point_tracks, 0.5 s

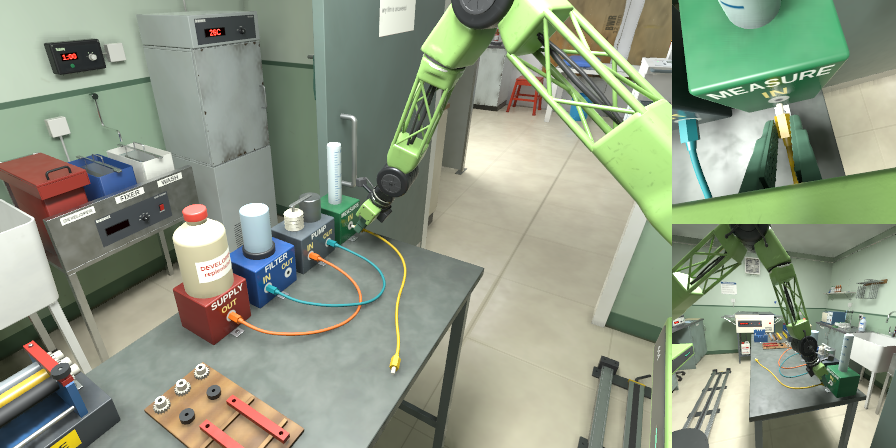R 68 15 1241, -37 58 72, 57 -48 67, 17. Base. Camera 662, -2 -87 -49
0: (375.7, 203.4, 1.154)
1: (354.5, 231.1, 1.229)
2: (361.1, 225.1, 1.254)
base: (0.000, 0.000, 0.000)

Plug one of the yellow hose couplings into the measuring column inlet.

0: (369.1, 201.4, 1.166)
1: (350.0, 227.6, 1.246)
2: (353.6, 224.4, 1.259)
